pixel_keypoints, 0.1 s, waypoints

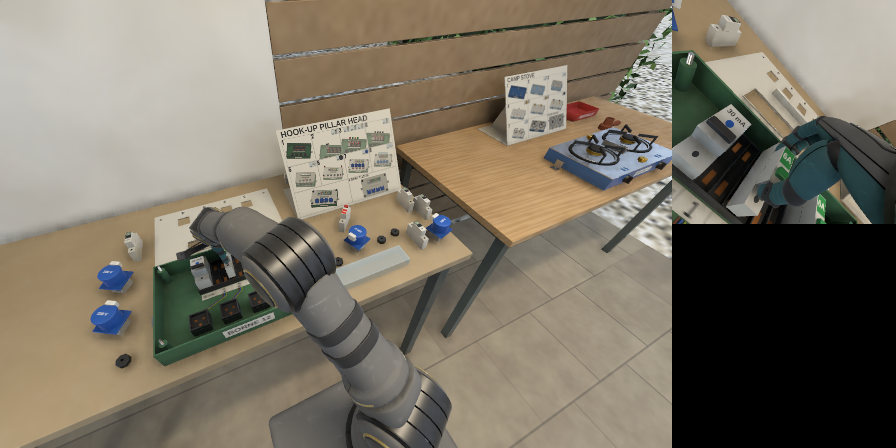R -303 78 765, 1 72 69, -41 -63 66, 40, tips 13 11 105, 18 63 105, 3 63 105. Base. Camera 679, 0 -71 -70

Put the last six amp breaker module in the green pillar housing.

R375496507390552513387535500t502523496i499485497m500492498 B500500500
